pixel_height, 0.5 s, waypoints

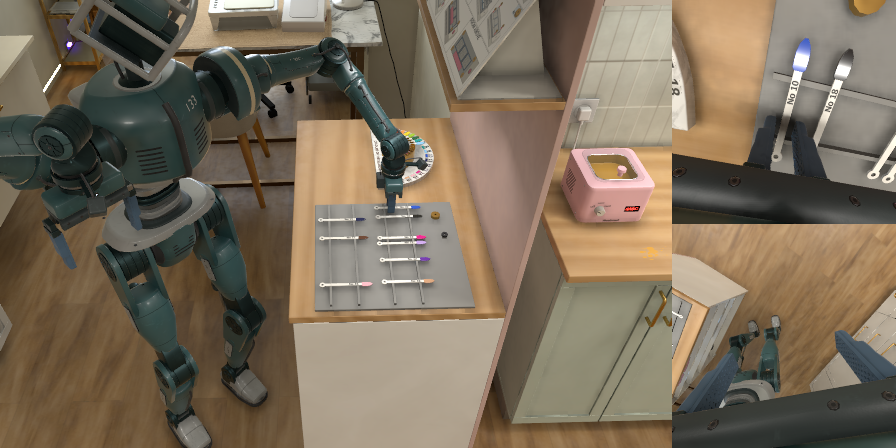R -381 685 707, 0 100 0, -68 0 -73, 110. L 150 1165 1340, 0 100 0, 2 0 -100, 20. Base. Camera 1191, -1 68 73, 100 1 0

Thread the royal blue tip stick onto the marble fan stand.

R102239506 L390204027500500500480 B500500500
